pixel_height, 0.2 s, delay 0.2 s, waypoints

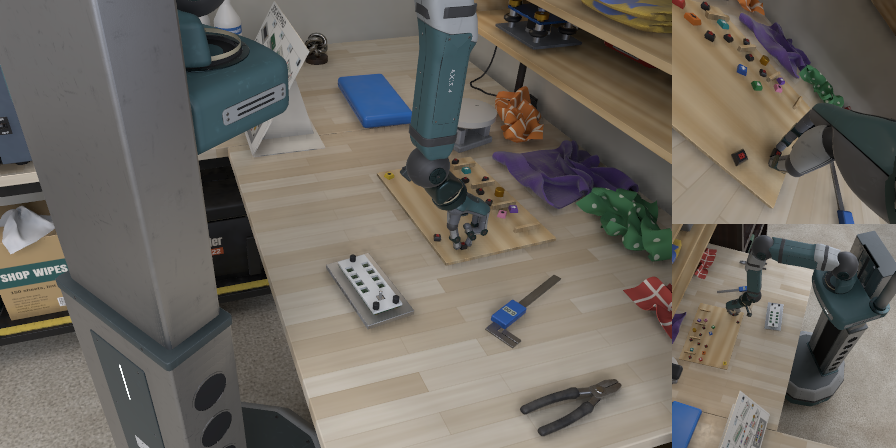R 271 736 947, 1 100 -2, 93 0 37, 3, tips 15 33 125, 16 59 126, 7 43 74. Base. Camera 761, 1 59 81, 100 -2 0

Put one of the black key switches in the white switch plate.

R452232053500500500497t501511496i501490496m500500497 B500500500
